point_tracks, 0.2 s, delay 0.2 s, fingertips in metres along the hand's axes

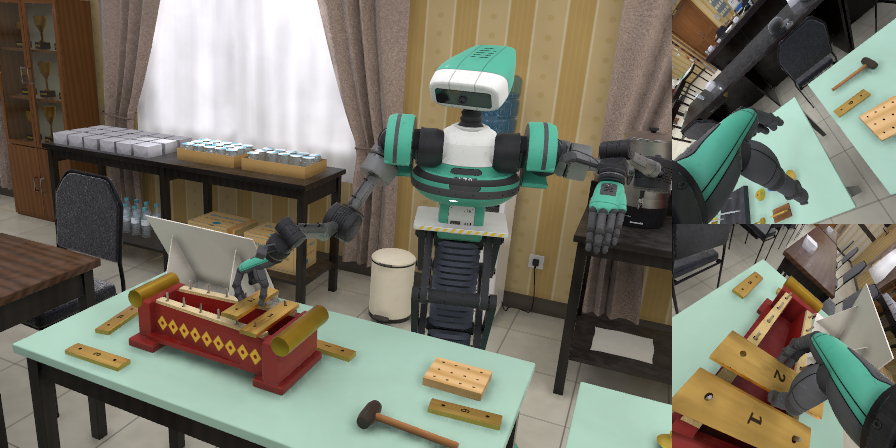R -221 195 1611, -4 96 28, -89 -16 42, 42, tips 15 17 125, 24 74 126, 7 74 126, -10 43 56, -22 42 50. L 603 36 1448, -3 95 31, 43 -27 86, 96, tips 15 12 123, 21 -106 124, 4 -106 125, -13 -107 122, -28 -104 102. Base. Camera 867, 4 -95 -30
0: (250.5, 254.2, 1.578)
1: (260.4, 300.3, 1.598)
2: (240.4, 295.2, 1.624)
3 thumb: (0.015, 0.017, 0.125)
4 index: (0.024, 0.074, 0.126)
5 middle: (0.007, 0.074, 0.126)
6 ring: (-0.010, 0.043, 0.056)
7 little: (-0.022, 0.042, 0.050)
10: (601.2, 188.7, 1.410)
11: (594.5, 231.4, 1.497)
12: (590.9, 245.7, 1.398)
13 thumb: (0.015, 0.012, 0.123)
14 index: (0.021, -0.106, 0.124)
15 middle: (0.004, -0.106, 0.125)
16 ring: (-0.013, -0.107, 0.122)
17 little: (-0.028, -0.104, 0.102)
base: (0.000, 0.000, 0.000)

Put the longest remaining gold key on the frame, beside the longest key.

0: (250.7, 254.7, 1.580)
1: (258.0, 300.1, 1.603)
2: (242.9, 296.3, 1.623)
3 thumb: (0.019, 0.056, 0.111)
4 index: (0.022, 0.053, 0.120)
5 middle: (0.005, 0.055, 0.119)
6 ring: (-0.010, 0.043, 0.055)
7 little: (-0.021, 0.041, 0.051)
10: (601.7, 188.5, 1.411)
11: (594.9, 231.3, 1.498)
12: (591.3, 245.5, 1.398)
